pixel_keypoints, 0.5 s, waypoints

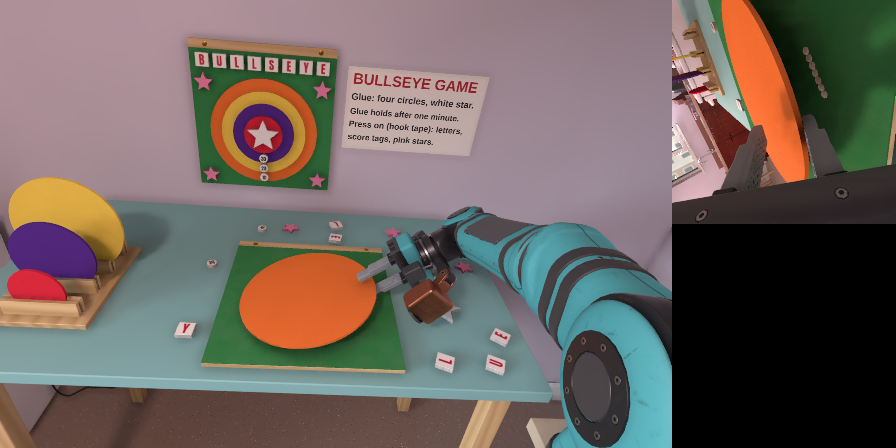R 67 121 836, -86 47 20, 50 71 49, 36. Camera 600, 8 -85 -52

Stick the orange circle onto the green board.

R586562518529590520540612516
